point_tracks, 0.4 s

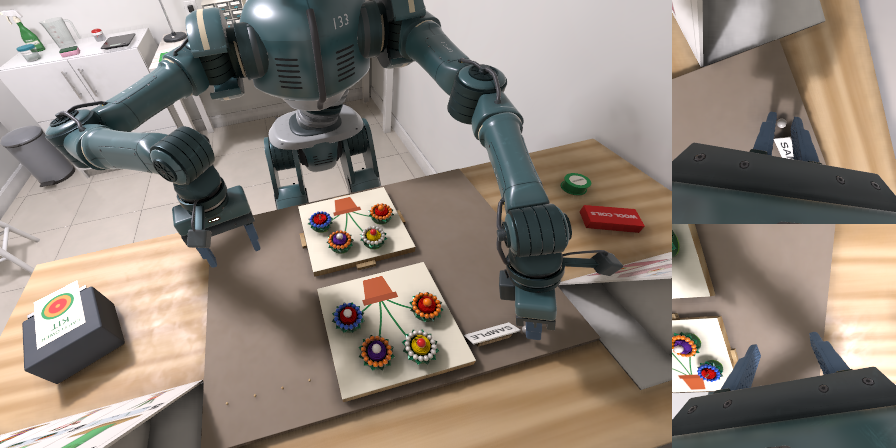R -186 49 577, 9 67 73, -91 35 -21, 70. L 326 166 524, 34 75 56, -37 66 -66, 22. Base. Camera 568, -9 -67 -74
0: (207.6, 202.7, 0.489)
1: (256.7, 241.3, 0.587)
2: (208.2, 259.4, 0.568)
10: (533.0, 275.2, 0.457)
11: (532.7, 334.5, 0.511)
12: (531.8, 312.6, 0.538)
base: (0.000, 0.000, 0.000)

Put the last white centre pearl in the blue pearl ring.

0: (207.7, 202.4, 0.489)
1: (256.7, 241.1, 0.587)
2: (208.2, 259.2, 0.568)
10: (530.0, 279.4, 0.466)
11: (530.1, 337.4, 0.519)
12: (529.3, 315.6, 0.547)
